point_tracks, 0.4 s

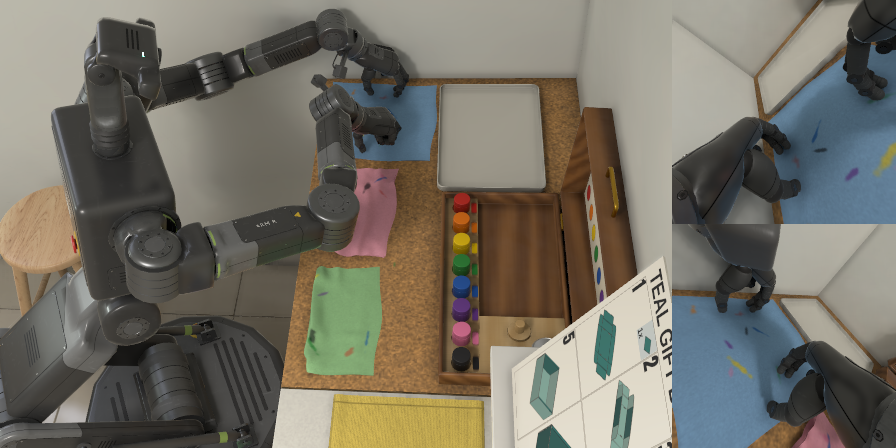R 89 -184 1992, 7 56 82, 89 -41 21, 42, tips 16 15 124, 24 71 125, 6 73 125, -10 40 65, -22 39 59. L 117 -318 2099, 12 52 84, -99 2 12, 45, tips 14 -12 125, 23 -73 126, 6 -72 125, -10 -40 66, -21 -39 60. Base. Camera 1433, -8 -64 -77
0: (373.0, 105.7, 1.893)
1: (362.6, 146.8, 1.985)
2: (386.6, 136.0, 1.998)
3: (0.016, 0.015, 0.124)
4: (0.024, 0.071, 0.125)
5: (0.006, 0.073, 0.125)
6: (-0.010, 0.040, 0.065)
7: (-0.022, 0.039, 0.059)
10: (380.5, 54.9, 1.998)
11: (370.6, 90.0, 2.103)
12: (398.0, 88.9, 2.095)
13: (0.014, -0.012, 0.125)
14: (0.023, -0.073, 0.126)
15: (0.006, -0.072, 0.125)
16: (-0.010, -0.040, 0.066)
17: (-0.021, -0.039, 0.060)
base: (0.000, 0.000, 0.000)

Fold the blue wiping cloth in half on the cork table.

0: (375.5, 107.8, 1.894)
1: (366.7, 148.1, 1.987)
2: (387.4, 138.9, 1.998)
3: (0.014, 0.020, 0.124)
4: (0.024, 0.072, 0.125)
5: (0.007, 0.072, 0.125)
7: (-0.021, 0.039, 0.059)
10: (382.4, 56.1, 2.001)
11: (379.3, 90.9, 2.104)
12: (393.0, 90.3, 2.100)
13: (0.016, -0.036, 0.121)
14: (0.022, -0.063, 0.124)
15: (0.006, -0.063, 0.123)
16: (-0.010, -0.040, 0.062)
17: (-0.020, -0.039, 0.056)
